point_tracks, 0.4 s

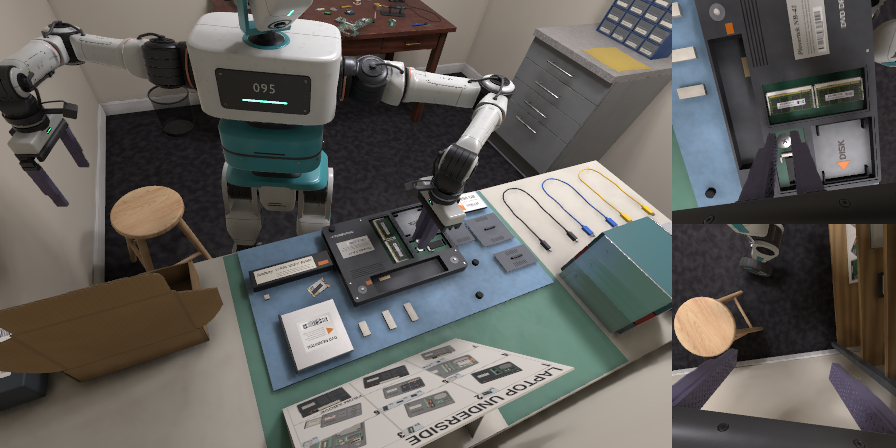R -659 -107 851, -9 63 77, 10 78 -62, 128. L 217 41 878, -10 63 77, -35 -75 57, 19. Base. Camera 1631, 9 -63 -77
0: (43.8, 141.1, 0.759)
1: (81.9, 160.7, 0.897)
2: (59.0, 202.2, 0.805)
10: (434.5, 208.1, 0.785)
11: (415.8, 233.3, 0.889)
12: (423.2, 244.9, 0.867)
base: (0.000, 0.000, 0.000)

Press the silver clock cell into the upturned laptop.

0: (43.8, 141.2, 0.759)
1: (81.9, 160.7, 0.897)
2: (59.0, 202.3, 0.805)
10: (437.7, 210.8, 0.808)
11: (419.8, 235.8, 0.910)
12: (426.1, 245.3, 0.892)
